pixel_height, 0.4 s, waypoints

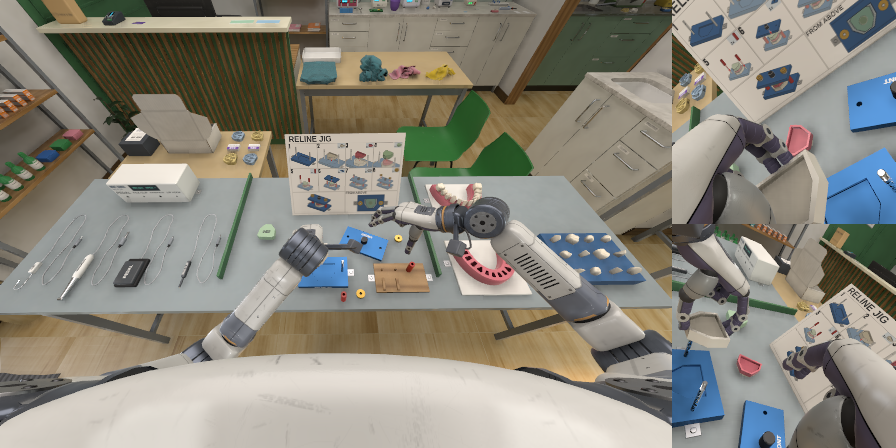R 146 504 322, -32 95 2, -76 -27 59, 96, tips 15 -12 123, 23 106 124, 6 106 125, -10 40 66, -21 39 60. L -55 568 310, 0 100 0, 8 0 -100, 54, tips 15 -12 124, 24 -80 126, 7 -80 125, -10 -43 56, -22 -42 51. Base. Head 0 54. Camera 712, 0 81 58, 100 0 0

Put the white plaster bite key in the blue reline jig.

R390235208t500500500i500500500m500500500r500500501l500500500 L323260097500508499485t502477496i499510499m499511498r500500500l501500500 B500500500
